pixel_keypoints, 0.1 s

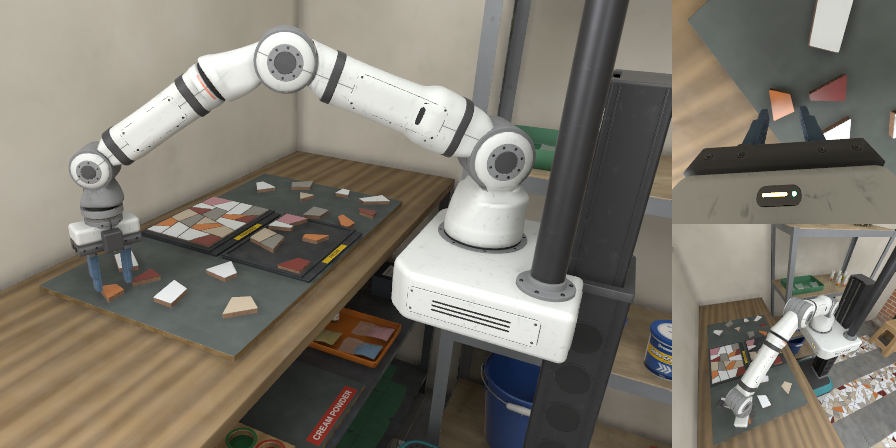R -417 104 1034, -3 91 40, 77 -23 59, 44. Base. Camera 573, 4 -91 -40

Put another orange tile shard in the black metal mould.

R269496500259591500293576500 B500500500
